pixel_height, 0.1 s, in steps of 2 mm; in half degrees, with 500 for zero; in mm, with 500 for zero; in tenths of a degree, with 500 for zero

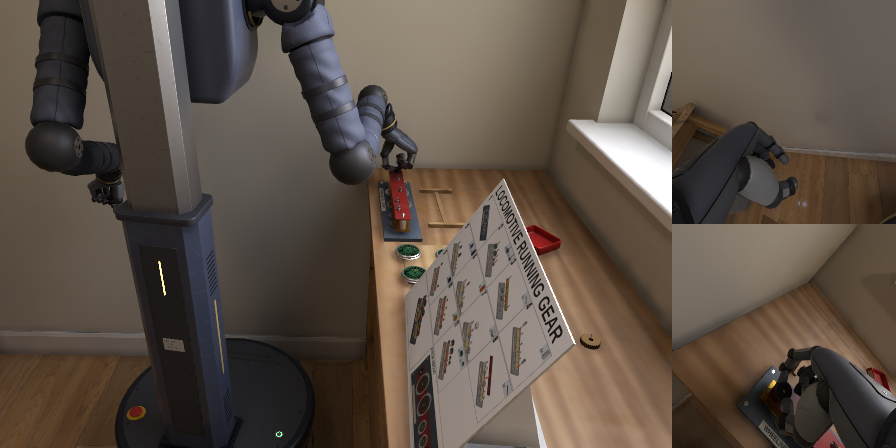R 166 607 1378, -13 99 -4, 97 14 22, 5, tips 9 33 107, 26 61 109, 6 45 70, -10 42 62, -22 41 56. L -590 712 1340, 0 100 0, 59 0 -81, 10, tips 15 -29 124, 15 -64 126, 6 -44 74, -10 -40 66, -22 -39 59. Base. Camera 1418, 0 49 87, 100 -1 0

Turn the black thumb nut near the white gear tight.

R394171405500500500495t506505497i497494496m500500499r500500500l501500499 L116210353t500500500i500500499m500500499r500500500l500500500 B500500500
